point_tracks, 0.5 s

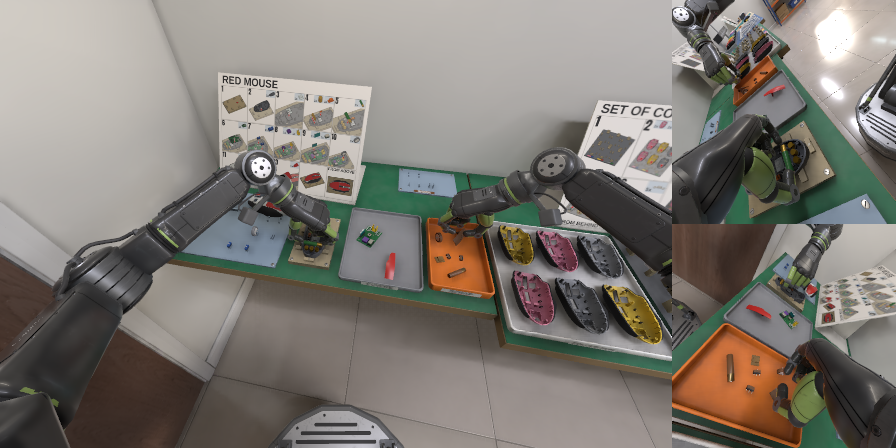R 283 26 621, 1 67 74, -96 -20 19, 6, tips 17 32 107, 18 62 108, 6 44 74, -10 40 66, -22 39 60. L -54 46 637, 0 66 75, -99 -13 11, 26, tips 17 -18 107, 17 -75 108, 7 -44 74, -10 -41 65, -22 -40 58. Base. Head 0 48. Camera 523, 0 -67 -74
0: (476.8, 195.5, 0.532)
1: (462.7, 235.3, 0.618)
2: (451.1, 233.0, 0.623)
3: (0.017, 0.032, 0.107)
4: (0.018, 0.062, 0.108)
5: (0.006, 0.044, 0.074)
6: (-0.010, 0.040, 0.066)
7: (-0.022, 0.039, 0.060)
10: (308.5, 206.6, 0.547)
11: (302.9, 240.9, 0.639)
12: (321.8, 243.5, 0.634)
13: (0.017, -0.018, 0.107)
14: (0.017, -0.075, 0.108)
15: (0.007, -0.044, 0.074)
16: (-0.010, -0.041, 0.065)
17: (-0.022, -0.040, 0.058)
base: (0.000, 0.000, 0.000)
head: (-0.002, 0.836)

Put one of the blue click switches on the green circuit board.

0: (476.9, 195.5, 0.532)
1: (462.7, 235.2, 0.618)
2: (451.3, 233.0, 0.623)
4: (0.018, 0.061, 0.107)
7: (-0.021, 0.039, 0.060)
10: (303.4, 199.7, 0.531)
11: (301.8, 236.4, 0.622)
12: (313.1, 237.2, 0.621)
13: (0.017, -0.032, 0.106)
14: (0.018, -0.062, 0.108)
15: (0.007, -0.044, 0.075)
16: (-0.010, -0.040, 0.066)
17: (-0.021, -0.039, 0.059)
head: (-0.005, 0.834)
